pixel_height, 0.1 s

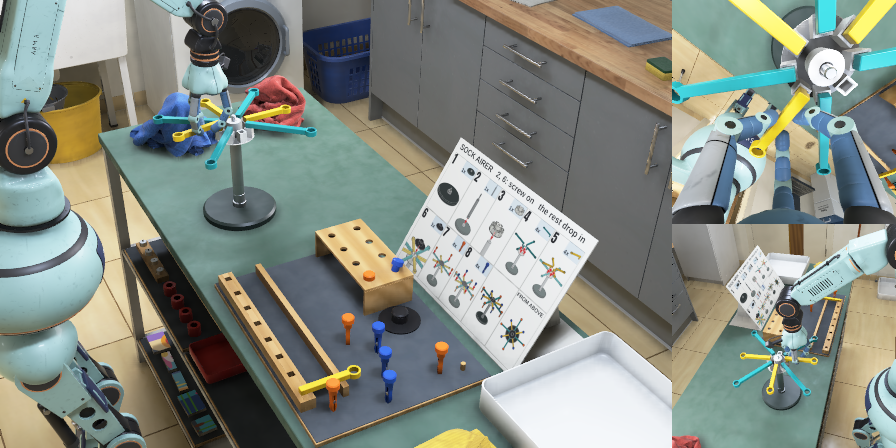R -282 910 1715, -7 100 -2, 63 3 -77, 20, tips 0 -16 147, 16 10 146, -18 8 146. Base. Camera 1158, 0 56 83, 100 0 0

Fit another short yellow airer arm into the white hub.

R204125247500500502485t500507497i496493497m499496499 B500500500
